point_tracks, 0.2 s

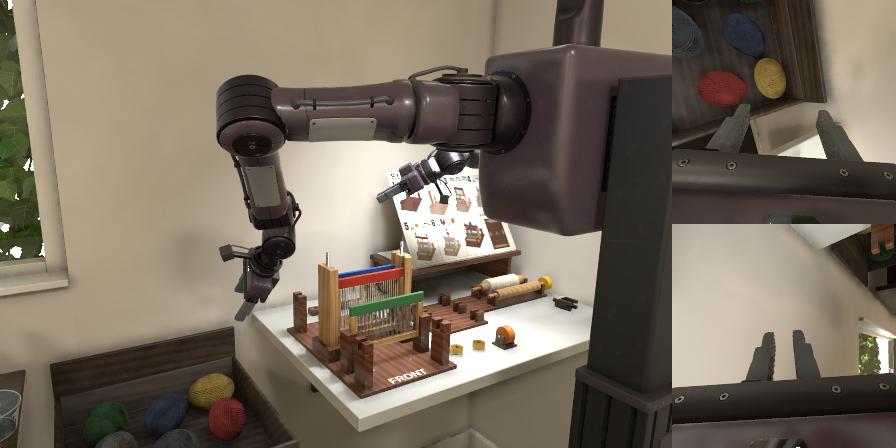R 126 -74 1342, -83 46 32, -18 31 -93, 18. L -214 174 1096, -48 69 54, -15 -67 73, 70. Base. Camera 537, 0 -98 -21
0: (419.9, 174.8, 1.304)
1: (381.7, 194.3, 1.359)
2: (380.4, 197.9, 1.324)
10: (260.7, 266.2, 1.031)
11: (239.4, 285.5, 1.129)
12: (239.8, 317.0, 1.064)
base: (0.000, 0.000, 0.000)

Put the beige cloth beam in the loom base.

0: (431.0, 181.1, 1.328)
1: (395.9, 202.6, 1.392)
2: (392.2, 203.3, 1.357)
10: (260.8, 266.2, 1.031)
11: (239.4, 285.5, 1.129)
12: (239.9, 317.0, 1.064)
